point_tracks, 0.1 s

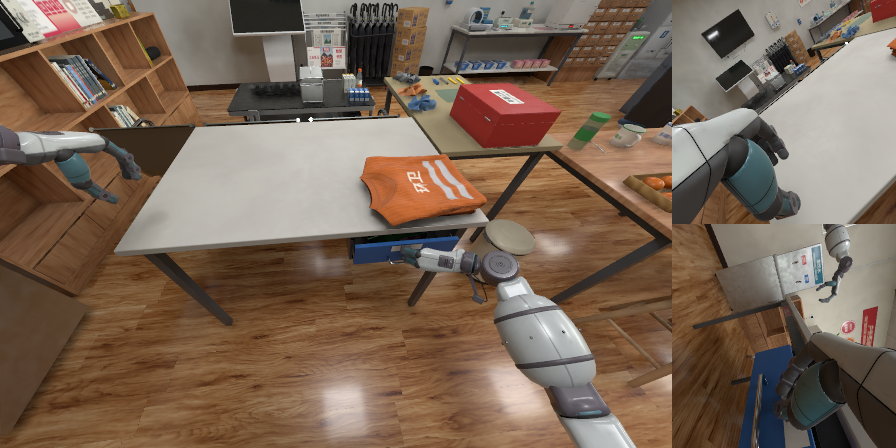R 254 107 773, -32 -8 94, -93 -17 -33, 6, tips 21 45 153, 30 71 154, 6 72 155. L -508 -93 528, 2 55 83, -12 83 -55, 53, tips 21 -21 154, 30 -95 155, 6 -95 154. Base. Head -6 49. Camera 1348, 0 -66 -75
0: (434.2, 262.3, 0.660)
1: (411.6, 254.4, 0.778)
2: (405.3, 253.5, 0.769)
3: (0.021, 0.045, 0.153)
4: (0.030, 0.071, 0.154)
5: (0.006, 0.072, 0.155)
10: (68.1, 139.5, 0.428)
11: (109.2, 195.3, 0.508)
12: (129.2, 172.6, 0.548)
13: (0.021, -0.021, 0.154)
14: (0.030, -0.095, 0.155)
15: (0.006, -0.095, 0.154)
base: (0.000, 0.000, 0.000)
head: (-0.098, 0.851)

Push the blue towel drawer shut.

0: (433.3, 259.7, 0.665)
1: (411.3, 252.1, 0.783)
2: (404.7, 251.1, 0.774)
5: (0.005, 0.074, 0.156)
10: (68.7, 139.5, 0.429)
11: (109.6, 195.2, 0.509)
12: (129.5, 172.6, 0.549)
14: (0.030, -0.095, 0.154)
head: (-0.099, 0.852)
